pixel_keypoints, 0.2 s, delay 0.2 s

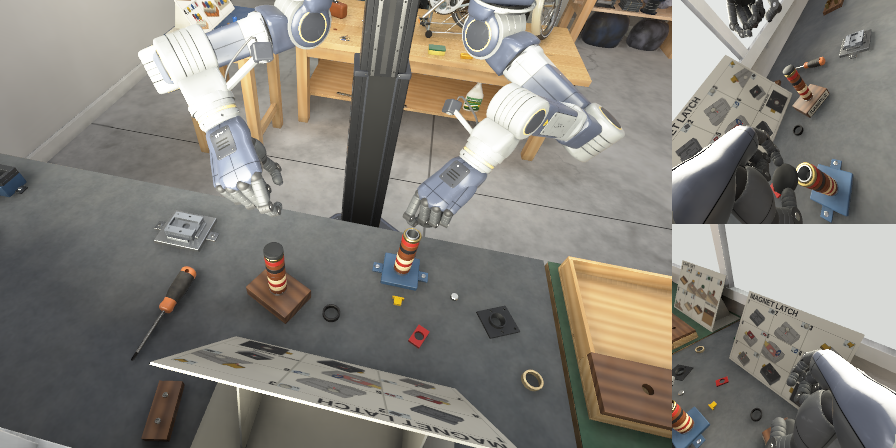R -86 -42 585, 47 54 70, 9 76 -65, 26, tips 16 19 107, 16 75 108, 6 43 74, -10 41 66, -21 39 59. L 170 -7 703, -4 65 76, 84 -39 39, 18, tips 17 -24 107, 18 -69 108, 6 -45 63, -10 -43 57, -22 -41 52. Base. Camera 703, 5 -65 -76

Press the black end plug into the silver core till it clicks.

R394381500445442503445477497t500500500i500500500m500500500r500500500l500500500 L592427512582494506573500514t499496498i501505498m500500500r500500500l500500500 B500500500
